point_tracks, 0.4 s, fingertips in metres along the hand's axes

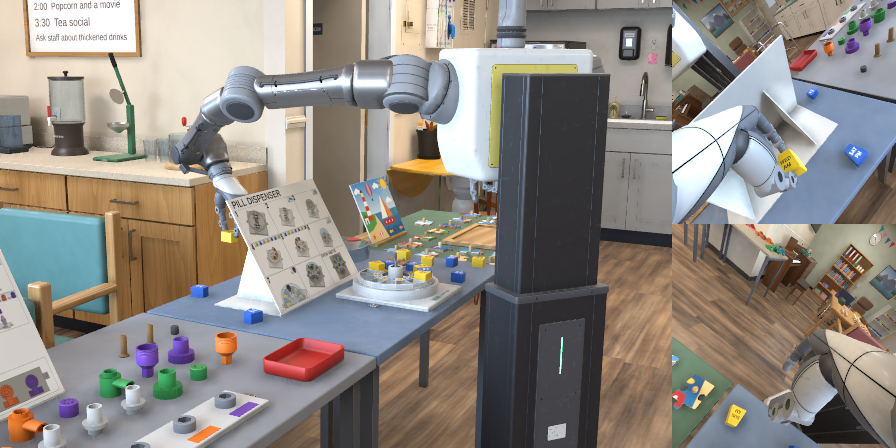R 437 -71 2397, 0 98 19, 92 8 -39, 35, tips 13 15 134, 16 86 135, 7 47 80, -11 43 71. L -273 19 2177, -1 98 20, -70 -15 70, 19, tips 14 -25 134, 16 -71 135, 7 -49 68, -11 -46 60. Base. Camera 600, 0 -98 -20
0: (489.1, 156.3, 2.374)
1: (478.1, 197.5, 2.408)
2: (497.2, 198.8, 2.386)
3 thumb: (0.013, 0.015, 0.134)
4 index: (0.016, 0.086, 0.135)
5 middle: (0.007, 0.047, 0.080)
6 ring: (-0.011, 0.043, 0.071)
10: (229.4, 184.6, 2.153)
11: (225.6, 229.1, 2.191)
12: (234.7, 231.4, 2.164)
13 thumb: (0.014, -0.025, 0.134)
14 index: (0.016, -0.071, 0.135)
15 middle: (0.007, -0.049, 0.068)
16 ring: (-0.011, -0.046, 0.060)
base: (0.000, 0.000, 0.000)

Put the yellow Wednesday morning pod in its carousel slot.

0: (489.3, 156.3, 2.374)
1: (478.2, 197.4, 2.408)
2: (497.3, 198.7, 2.386)
6 ring: (-0.011, 0.044, 0.071)
10: (228.1, 145.1, 2.134)
11: (226.3, 191.1, 2.165)
12: (231.9, 192.1, 2.149)
13 thumb: (0.015, -0.036, 0.131)
14 index: (0.017, -0.061, 0.132)
15 middle: (0.007, -0.048, 0.068)
16 ring: (-0.011, -0.045, 0.061)
